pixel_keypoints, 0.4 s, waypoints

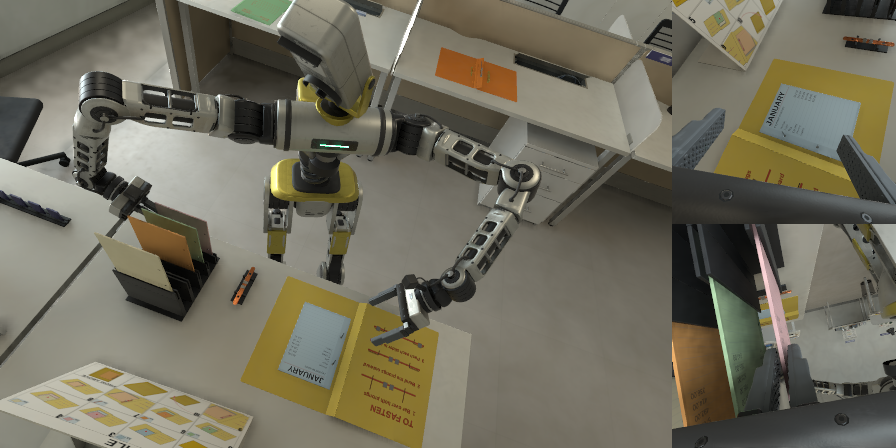R -474 -16 1040, 78 55 30, 30 -75 59, 10. L 94 226 890, -82 46 34, 3 -57 82, 110. Base. Camera 1064, 17 -57 -80

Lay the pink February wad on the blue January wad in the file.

R287450493326492496331483490 L584612500 B500500500
